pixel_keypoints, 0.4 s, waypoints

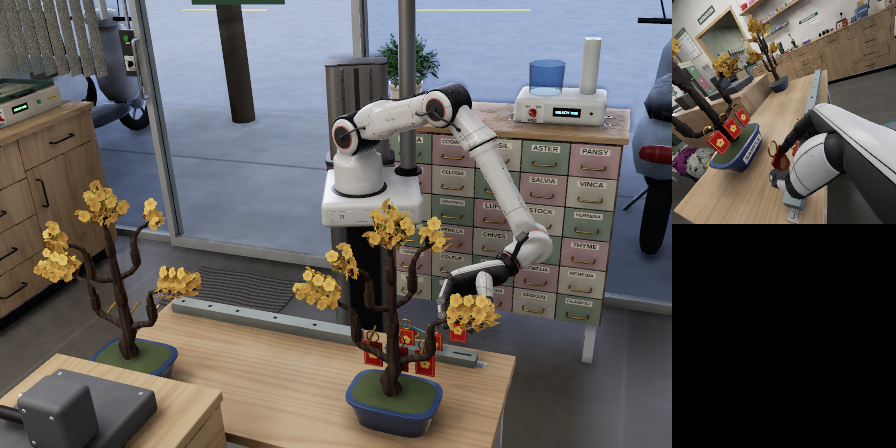R 292 236 1637, -28 83 -48, -93 -11 35, 19, tips 21 39 176, 22 96 178, 9 62 100, -14 57 90, -30 56 81. Base. Camera 1033, -6 -90 -43

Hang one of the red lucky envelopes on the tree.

R599566492592633493582630490t501516496i502485496m500500494r500501495l501501496 B500500500
